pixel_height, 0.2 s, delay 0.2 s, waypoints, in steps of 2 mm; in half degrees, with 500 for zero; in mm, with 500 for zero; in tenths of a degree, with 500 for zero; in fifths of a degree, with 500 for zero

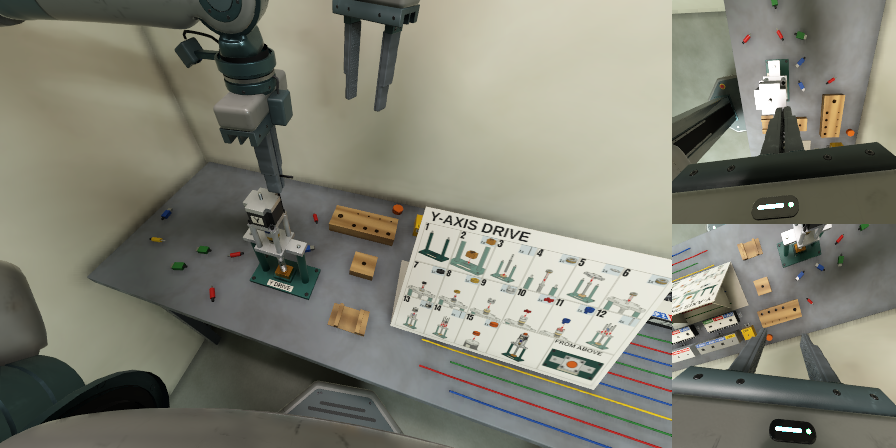R 56 210 490, -1 100 -1, -73 0 69, 60. L -109 299 344, 0 100 0, 20 0 98, 3. Base. Head 9 50. Camera 1398, 0 77 64, 100 0 0

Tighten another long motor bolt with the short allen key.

R364096594 L276182549500621500497 B500500500 E500499
